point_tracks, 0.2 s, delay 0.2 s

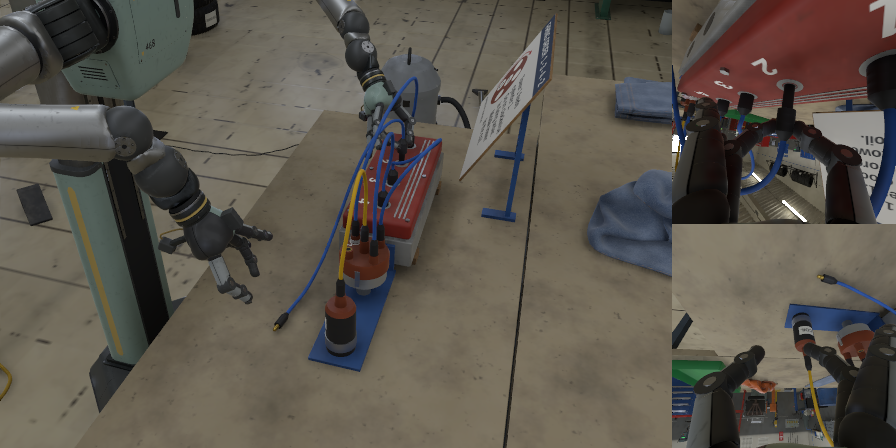R -144 94 1030, 48 73 48, 9 -59 81, 45, tips 0 -32 145, 23 100 131, 0 31 147, -23 100 131. L 151 -191 1452, 39 90 -19, 84 -27 47, 13, tips 0 17 144, 23 -83 144, 0 -14 146, -23 -77 145. Base. Camera 1682, -1 -81 -59
0: (204.9, 226.8, 0.972)
1: (243.5, 293.4, 1.004)
2: (251.3, 267.5, 1.056)
3: (0.000, -0.032, 0.145)
4: (0.023, 0.100, 0.131)
5: (0.000, 0.031, 0.147)
6: (-0.023, 0.100, 0.131)
10: (379.3, 95.6, 1.474)
11: (405.9, 139.0, 1.460)
12: (394.5, 141.9, 1.444)
13: (0.000, 0.017, 0.144)
14: (0.023, -0.083, 0.144)
15: (0.000, -0.014, 0.146)
16: (-0.023, -0.077, 0.145)
base: (0.000, 0.000, 0.000)

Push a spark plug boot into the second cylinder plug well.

0: (204.7, 226.8, 0.972)
1: (243.2, 293.6, 1.003)
2: (251.1, 267.4, 1.056)
4: (0.023, 0.103, 0.129)
5: (0.000, 0.030, 0.147)
6: (-0.023, 0.104, 0.128)
10: (379.0, 98.4, 1.478)
11: (403.2, 142.2, 1.460)
12: (396.4, 144.0, 1.451)
13: (0.000, 0.004, 0.139)
14: (0.023, -0.088, 0.140)
15: (0.000, 0.009, 0.135)
16: (-0.023, -0.078, 0.145)
